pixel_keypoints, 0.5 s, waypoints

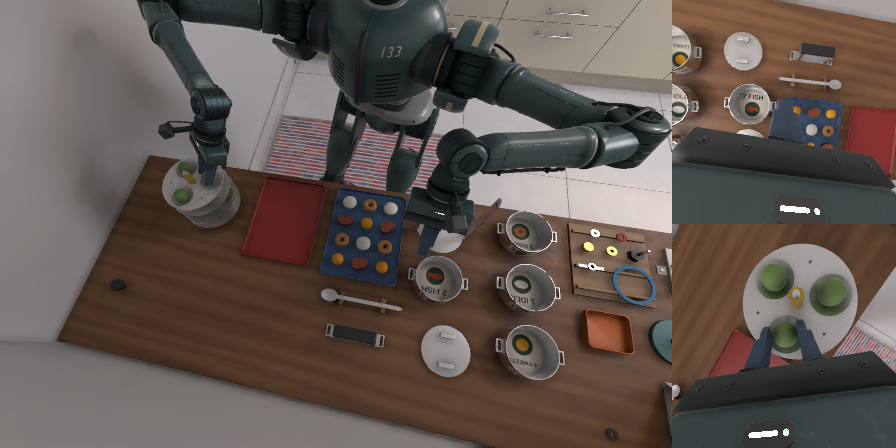R -332 -124 778, -36 59 73, -53 -77 36, 34. L 175 50 607, -10 77 63, -95 -27 17, 0. Base. Camera 833, -6 -37 -93

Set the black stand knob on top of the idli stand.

R374372506376441501365413508 L605462500580533501592539499 B500500500
